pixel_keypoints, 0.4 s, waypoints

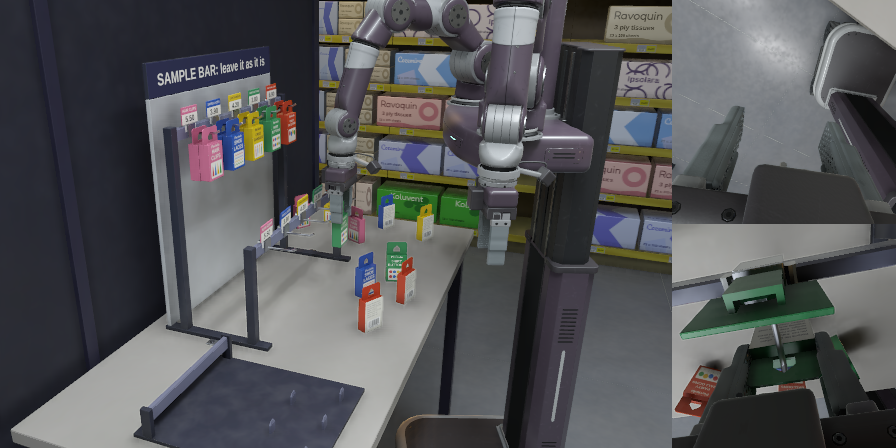R 12 -24 1476, -1 94 35, 35 -32 88, 52. L 274 45 1071, -1 94 35, 1 -35 94, 66. Base. Camera 1480, 1 -94 -35

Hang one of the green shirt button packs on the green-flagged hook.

R492414509486490512496479507 L659440500 B500500500
